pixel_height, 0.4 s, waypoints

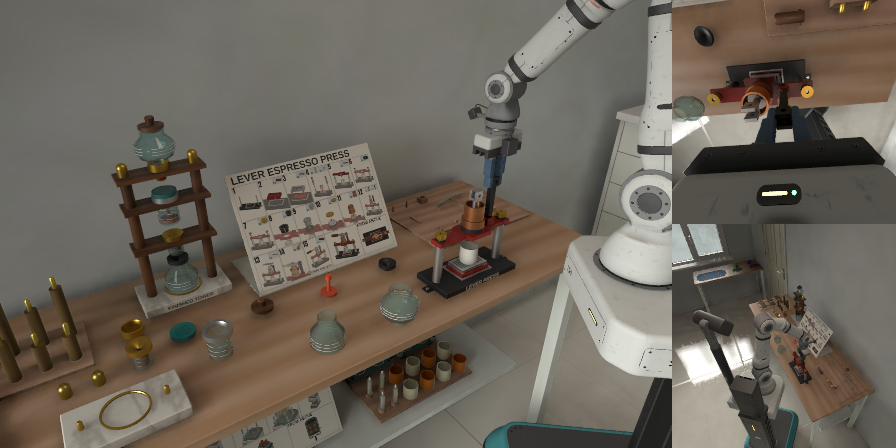R 366 476 1090, 0 100 0, 85 0 53, 20. Base. Camera 717, -1 47 88, 100 2 0

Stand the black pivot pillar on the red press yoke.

R491186224500500500495
